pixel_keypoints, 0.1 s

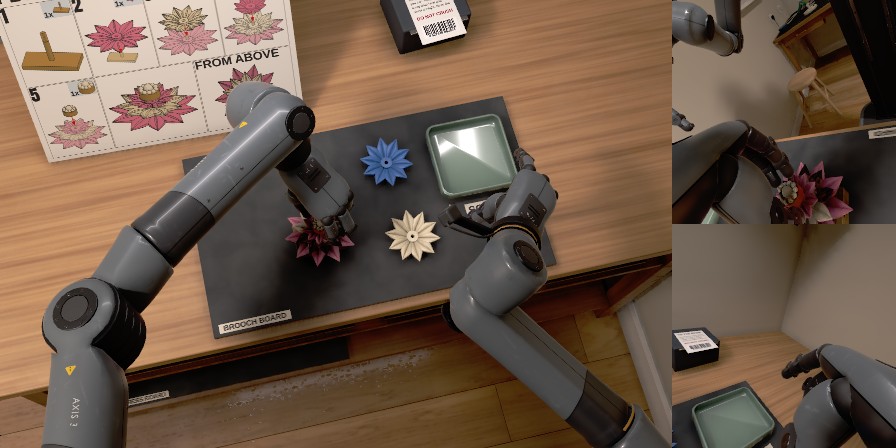R 226 -47 1190, -18 -9 98, 69 -72 6, 71, tips 17 -13 122, 29 105 124, 6 44 75, -13 40 67. L -24 -5 1268, 3 36 93, -76 -59 25, 31, tips 17 -23 123, 26 -70 125, 6 -70 124, -13 -40 66. Camera 1280, 1 -33 -94

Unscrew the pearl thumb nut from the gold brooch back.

R695456500639482500681415499t500500500i500500500m500499500r500500500 L479446499474482499494508500t500495500i500505500m500505500r500500500
